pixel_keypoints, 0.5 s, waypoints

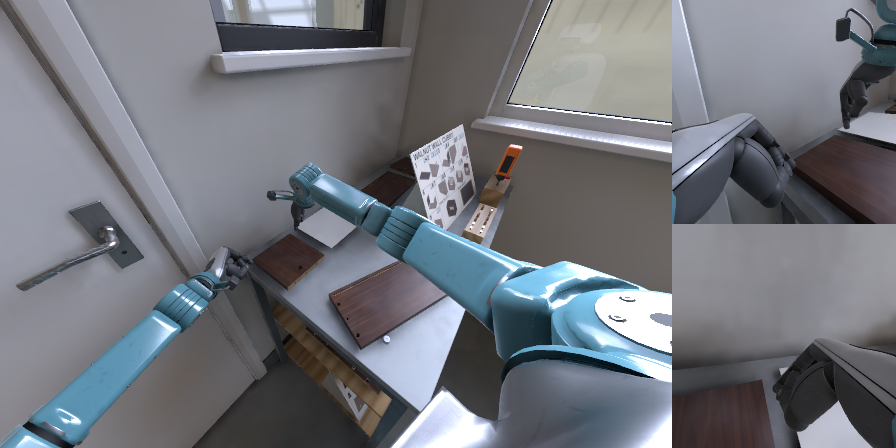R -129 11 737, -16 88 45, -10 -47 88, 0, tips 21 45 80, 17 48 125, 7 43 74. L -247 110 634, 44 20 87, 50 76 -43, 0, tips 21 -44 80, 17 -48 125, 6 -43 74. Base. Head -35 39. Camera 1300, 0 -77 -63

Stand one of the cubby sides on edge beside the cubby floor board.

R463457507460509507460504507t500500500i500500500m500500500 L373552500t501499501i500500500m500500500 B500500500 E503501
